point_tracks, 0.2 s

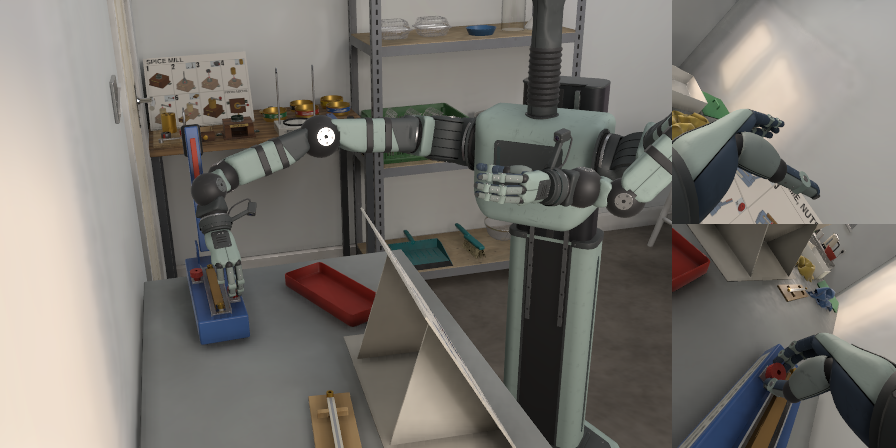R -202 127 1509, 5 92 38, 32 35 -88, 18, tips 14 23 104, 20 54 105, 5 53 105, -8 36 47. L 239 -83 1251, -97 -20 12, 18 -28 94, 81, tips 13 10 103, 18 -89 104, 3 -89 105, -11 -90 102. Base. Camera 755, -4 -93 -37
0: (226.3, 231.2, 1.463)
1: (230.7, 283.2, 1.526)
2: (234.6, 291.3, 1.492)
3: (0.014, 0.023, 0.104)
4: (0.020, 0.054, 0.105)
5: (0.005, 0.053, 0.105)
6: (-0.008, 0.036, 0.047)
10: (555.4, 186.3, 1.237)
11: (481.2, 166.1, 1.299)
12: (481.5, 179.3, 1.204)
13: (0.013, 0.010, 0.103)
14: (0.018, -0.089, 0.104)
15: (0.003, -0.089, 0.105)
16: (-0.011, -0.090, 0.102)
base: (0.000, 0.000, 0.000)

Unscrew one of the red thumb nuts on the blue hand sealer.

0: (225.5, 231.5, 1.462)
1: (230.8, 285.1, 1.518)
2: (233.2, 290.0, 1.498)
3: (0.011, 0.041, 0.099)
4: (0.019, 0.047, 0.103)
5: (0.005, 0.047, 0.102)
10: (555.4, 186.7, 1.236)
11: (481.2, 166.4, 1.298)
12: (481.5, 179.7, 1.203)
